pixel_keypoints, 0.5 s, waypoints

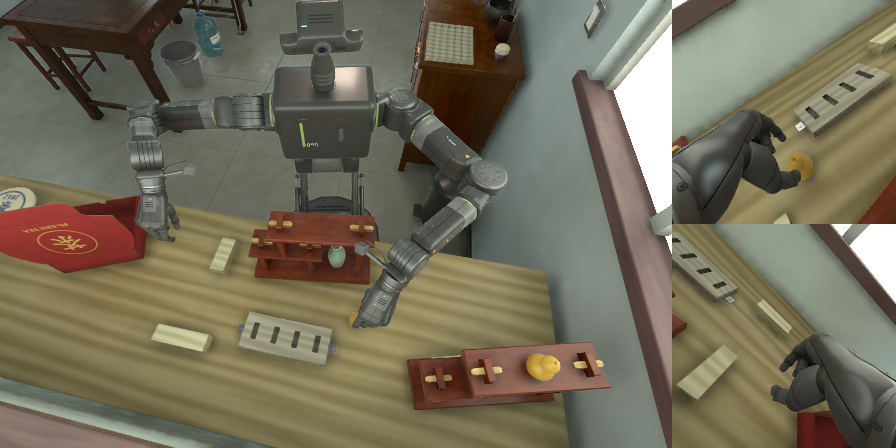R -450 23 898, 1 51 86, -6 86 -51, 13, tips 15 27 124, 15 66 125, 6 44 74, -10 40 66, -21 39 60. L 63 231 843, -22 41 88, 40 -79 47, 31, tips 15 -15 125, 15 -78 125, 7 -43 74, -10 -40 66, -21 -39 59. Base. Camera 947, -1 -51 -86

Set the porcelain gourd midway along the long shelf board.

R317475500340501502336520498t500500500i500501500m500500499r500500500l500500500 L536625550525626541520648547t500500500i500500500m500500500r500500500l500500499 B500500500
